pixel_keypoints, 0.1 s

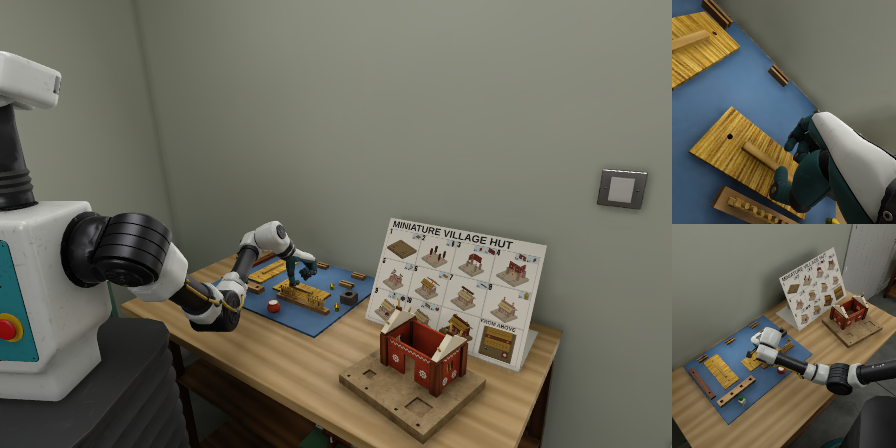R -107 192 1351, 14 96 24, 62 -27 74, 12, tips 17 28 106, 18 66 108, 6 43 74, -10 40 66, -21 39 60. Base. Camera 665, -5 -94 -33

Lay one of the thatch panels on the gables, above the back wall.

R460538501464592504468588498t500500500i500500500m500500500r501500500l500500500 B500500500
